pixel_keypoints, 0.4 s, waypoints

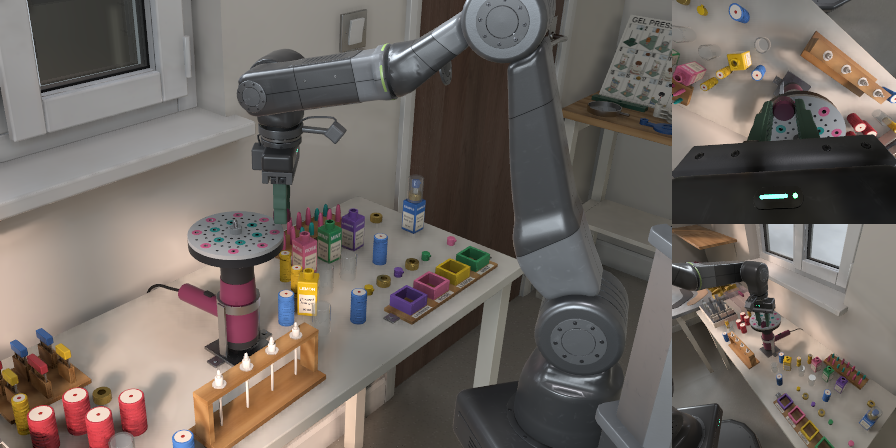R -88 -21 1267, -2 89 46, -6 46 -89, 27. Base. Camera 831, 2 -89 -46

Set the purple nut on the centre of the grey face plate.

R396365483398461482400478485 B500500500
